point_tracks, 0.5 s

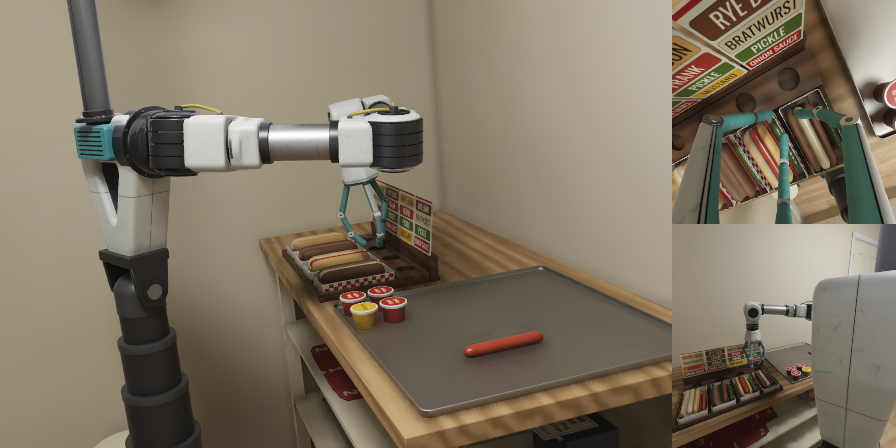R 90 37 1600, 23 94 26, -66 35 -67, 39, tips 0 -26 199, 23 13 199, -22 12 199. Base. Camera 504, -10 -97 -23
0: (362.0, 190.3, 1.569)
1: (381.0, 234.5, 1.620)
2: (365.5, 243.7, 1.581)
3: (0.000, -0.026, 0.199)
4: (0.023, 0.013, 0.199)
5: (-0.022, 0.012, 0.199)
base: (0.000, 0.000, 0.000)

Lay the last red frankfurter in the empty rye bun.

0: (396.1, 199.6, 1.440)
1: (413.5, 248.7, 1.489)
2: (396.9, 257.9, 1.449)
3: (0.000, -0.025, 0.199)
5: (-0.021, 0.012, 0.199)
